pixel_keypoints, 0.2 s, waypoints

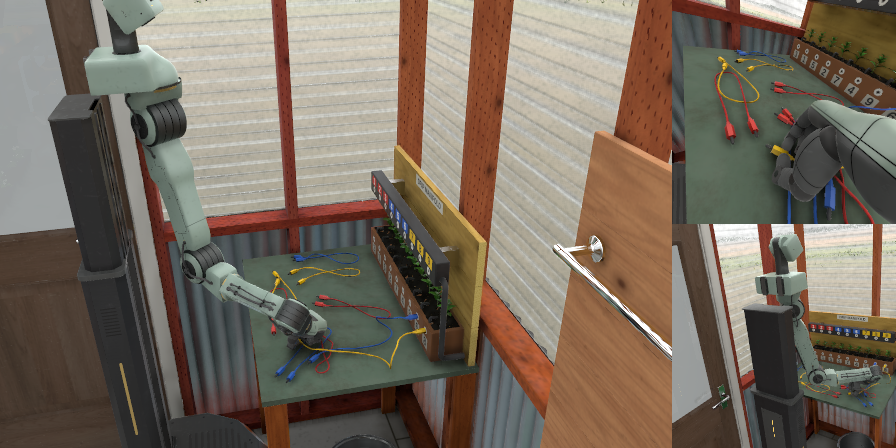R -108 349 1790, -25 75 61, 60 -37 70, 0, tips 23 42 128, 24 67 131, 8 52 87, -13 49 77. Base. Camera 1121, -2 -89 -45

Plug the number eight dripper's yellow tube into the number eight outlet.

R471632498t502523488i505477485m500500496r500500497 B500500500
